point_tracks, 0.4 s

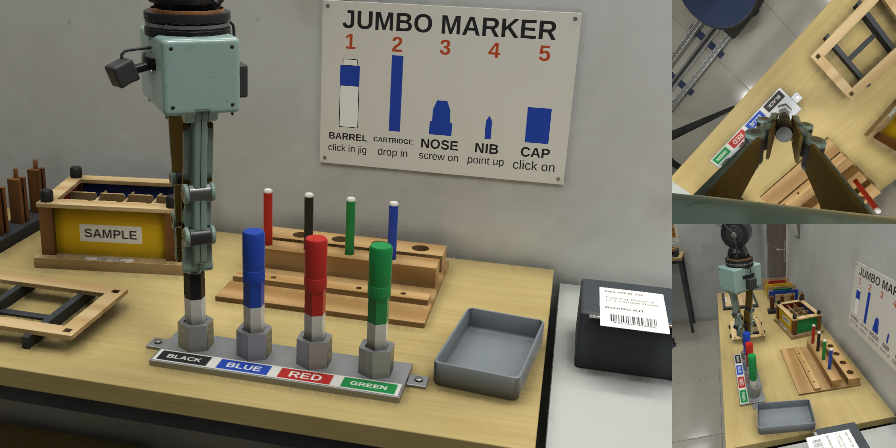R -161 24 1052, -3 94 33, -37 -32 87, 23. Camera 508, 2 -94 -33
0: (189.7, 141.3, 1.012)
1: (197.0, 251.0, 1.033)
2: (187.8, 238.1, 1.071)

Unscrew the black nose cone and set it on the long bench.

0: (189.6, 139.5, 1.011)
1: (198.1, 245.1, 1.044)
2: (186.6, 240.5, 1.057)
